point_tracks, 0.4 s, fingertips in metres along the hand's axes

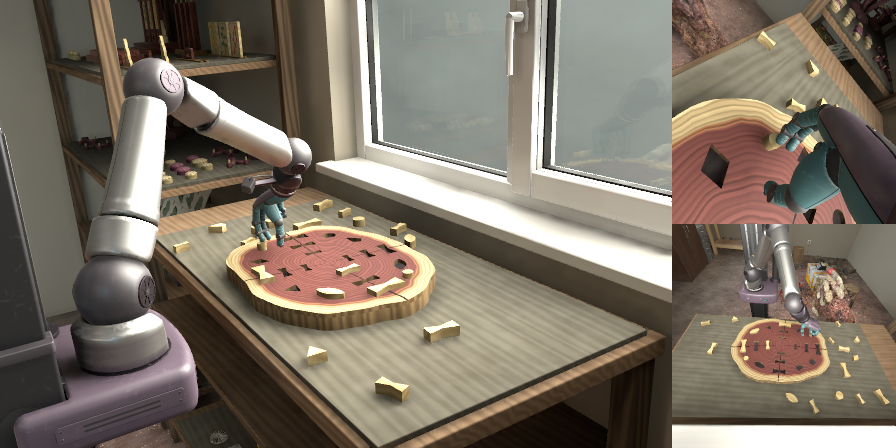R -147 33 1531, 12 93 35, -63 -21 75, 45, tips 15 17 124, 24 76 125, 6 77 125, -10 40 66, -21 39 59. Base. Camera 582, -6 -95 -31
0: (262.9, 187.8, 1.489)
1: (279.0, 240.4, 1.507)
2: (263.4, 234.1, 1.556)
3 thumb: (0.015, 0.017, 0.124)
4 index: (0.024, 0.076, 0.125)
5 middle: (0.006, 0.077, 0.125)
6 ring: (-0.010, 0.040, 0.066)
7 little: (-0.021, 0.039, 0.059)
base: (0.000, 0.000, 0.000)

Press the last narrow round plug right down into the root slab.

0: (263.5, 197.8, 1.496)
1: (279.7, 250.1, 1.514)
2: (264.0, 243.6, 1.563)
3 thumb: (0.015, 0.016, 0.124)
4 index: (0.024, 0.077, 0.125)
5 middle: (0.005, 0.077, 0.125)
7 little: (-0.021, 0.039, 0.060)
